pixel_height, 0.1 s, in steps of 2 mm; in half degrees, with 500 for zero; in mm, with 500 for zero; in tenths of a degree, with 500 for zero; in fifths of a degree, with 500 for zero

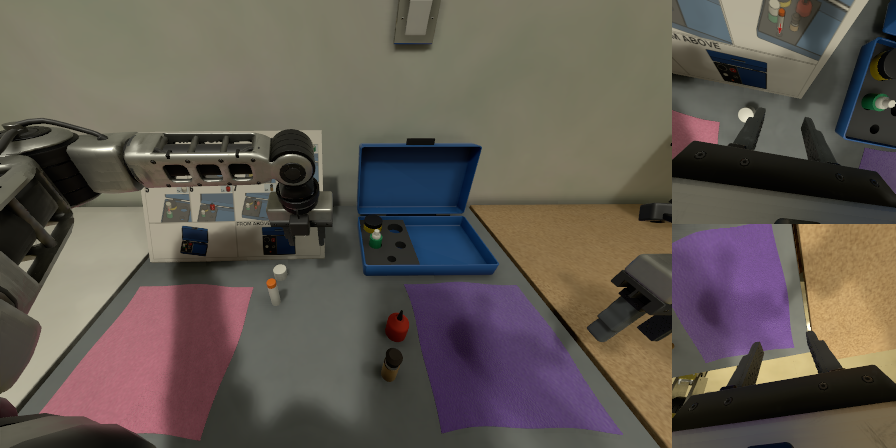R 386 305 162, 0 100 0, 100 0 1, 60. L -62 336 378, 0 97 26, 100 0 1, 51. Base. Head 20 38. Camera 1212, 0 62 79, 100 0 0

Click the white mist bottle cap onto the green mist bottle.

R626329453500500500500 L285247432500500500500 B500500500
